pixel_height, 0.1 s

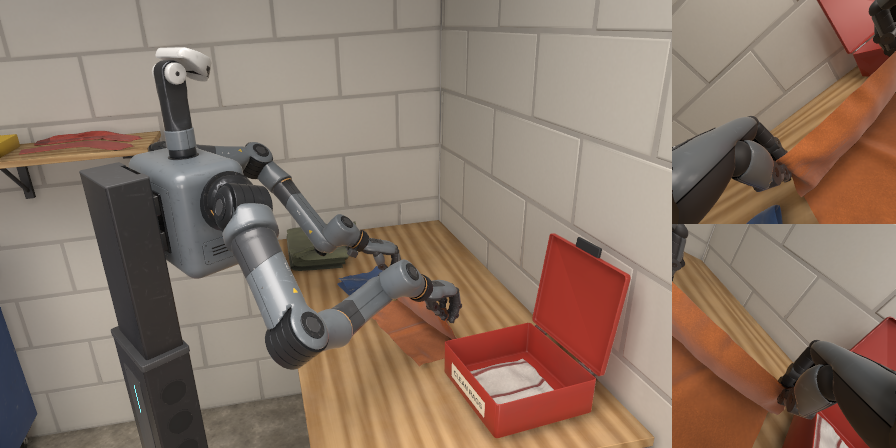R 230 730 1160, 21 97 14, 82 -25 52, 0, tips 13 44 122, 24 48 124, 6 52 126, -13 47 121. L 124 732 1401, 24 97 5, -95 25 -21, 0, tips 13 -43 123, 24 -50 124, 6 -51 126, -13 -48 121. Base. Camera 844, -2 37 93, 100 6 0

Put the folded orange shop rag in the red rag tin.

R438319103504499493500t510535479i498476487m500483491r500501500 L388278101501500493500t510461477i498521489m500516491r500500500 B500500500
